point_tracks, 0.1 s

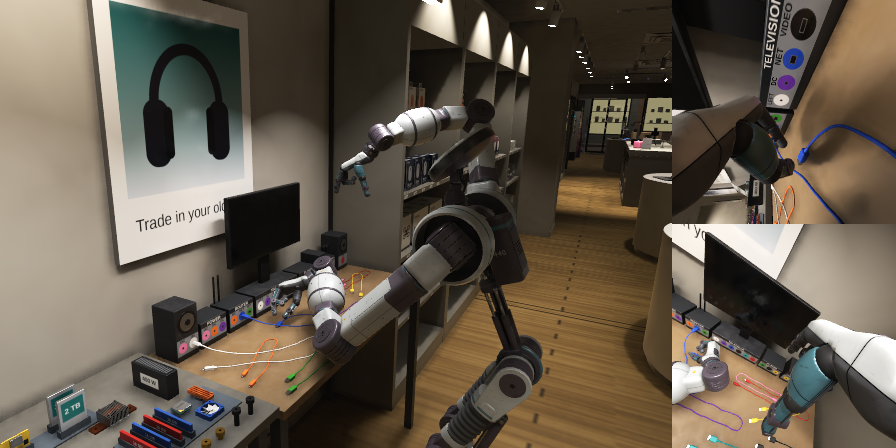R 64 -135 1931, -1 97 24, -86 -13 49, 85, tips 21 -14 152, 22 129 153, 8 55 93. L -221 352 1855, -32 81 -48, 94 21 -27, 11, tips 22 -36 152, 23 -80 154, 9 -54 92. Base. Camera 835, 1 -97 -24
0: (351.0, 161.1, 1.902)
1: (361.8, 191.5, 1.905)
2: (339.4, 189.1, 1.957)
3: (0.021, -0.014, 0.152)
4: (0.022, 0.129, 0.153)
5: (0.008, 0.055, 0.093)
10: (290.4, 285.1, 1.913)
11: (282.7, 312.7, 1.851)
12: (275.7, 310.7, 1.859)
13: (0.022, -0.036, 0.152)
14: (0.023, -0.080, 0.154)
15: (0.009, -0.054, 0.092)
base: (0.000, 0.000, 0.000)

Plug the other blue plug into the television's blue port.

0: (351.0, 161.1, 1.902)
1: (361.9, 191.4, 1.905)
2: (339.4, 189.1, 1.956)
5: (0.008, 0.054, 0.093)
10: (290.9, 290.2, 1.920)
11: (282.8, 317.6, 1.856)
12: (276.1, 315.6, 1.864)
13: (0.021, -0.035, 0.153)
14: (0.023, -0.081, 0.154)
15: (0.008, -0.054, 0.093)
